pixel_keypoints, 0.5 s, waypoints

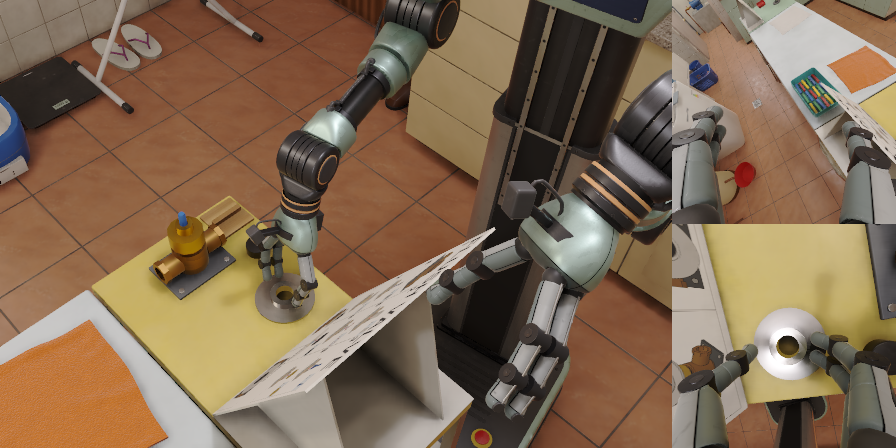R -82 98 1219, -18 82 55, -57 -54 62, 58, tips 0 -38 145, 12 37 146, -12 37 147. L 117 98 640, -64 74 23, -25 -48 84, 126, tips 0 75 145, 12 -74 147, -12 -74 147. Base. Camera 1036, 1 -64 -77

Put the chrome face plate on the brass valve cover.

R446531488462625512436574508t500500500i500501500m500501500 L734516500604599500673755500 B500500500
